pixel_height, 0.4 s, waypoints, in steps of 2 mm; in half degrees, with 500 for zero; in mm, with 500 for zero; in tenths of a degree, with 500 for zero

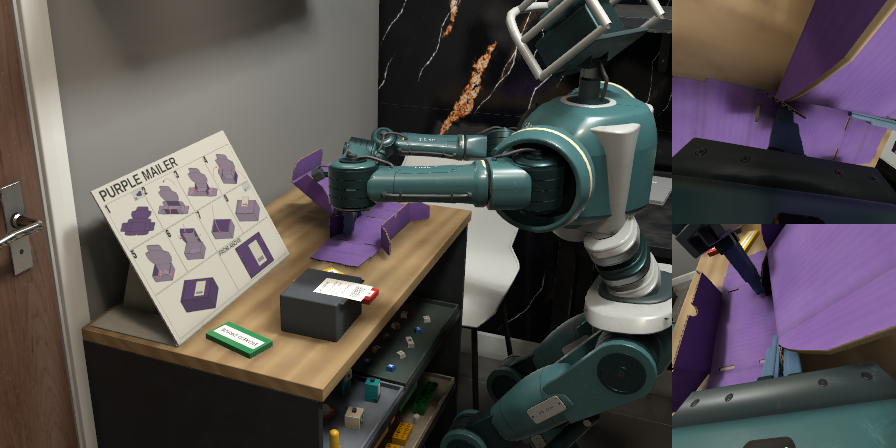R 49 686 1807, -32 58 -75, -91 4 42, 3. L 25 684 1683, -11 94 32, 41 -25 88, 0. Base. Camera 1489, 0 37 93, 100 1 0

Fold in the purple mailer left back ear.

R357209400500498501497 L354222420500500500501 B500500500
